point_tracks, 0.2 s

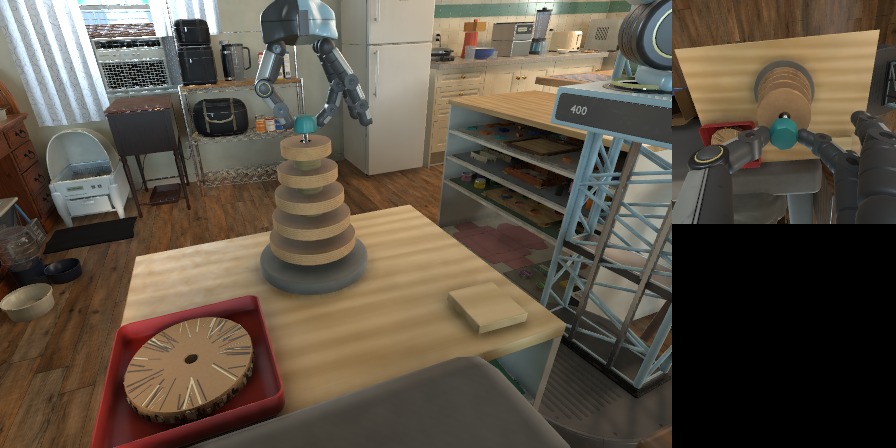R -53 -182 632, 3 89 46, 98 -13 17, 32, tips 0 -29 175, 30 96 176, 0 26 177, -30 97 176. Base. Camera 431, -3 -89 -46
0: (297.9, 34.7, 0.577)
1: (288.2, 115.8, 0.628)
2: (318.9, 113.4, 0.637)
3: (0.000, -0.029, 0.175)
4: (0.030, 0.096, 0.176)
5: (0.000, 0.026, 0.177)
6: (-0.030, 0.097, 0.176)
base: (0.000, 0.000, 0.000)

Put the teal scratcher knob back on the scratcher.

0: (297.7, 34.7, 0.583)
1: (292.5, 114.7, 0.635)
2: (314.3, 113.0, 0.641)
3: (0.000, -0.003, 0.165)
5: (0.000, -0.014, 0.158)
